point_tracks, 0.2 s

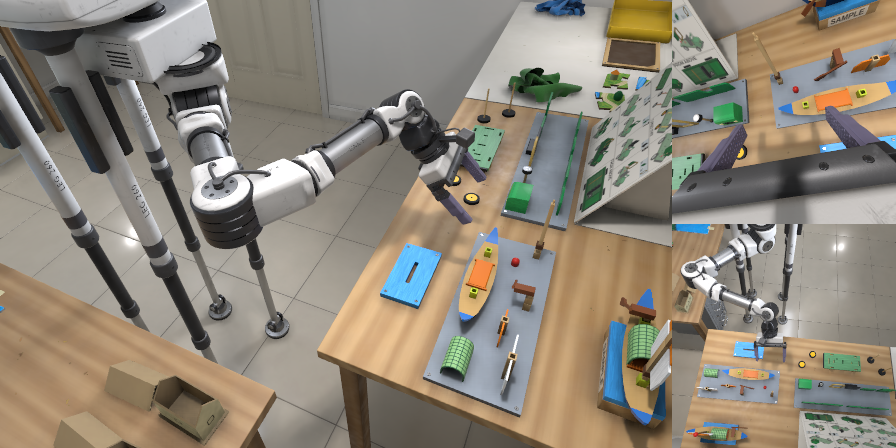R 267 -54 902, 67 66 35, -41 72 -57, 110. Base. Camera 744, -8 -73 -68
0: (434.6, 151.8, 0.860)
1: (478.5, 173.5, 0.939)
2: (462.7, 218.8, 0.865)
base: (0.000, 0.000, 0.000)

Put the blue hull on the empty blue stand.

0: (437.4, 186.3, 0.820)
1: (485.0, 208.4, 0.893)
2: (468.1, 256.9, 0.816)
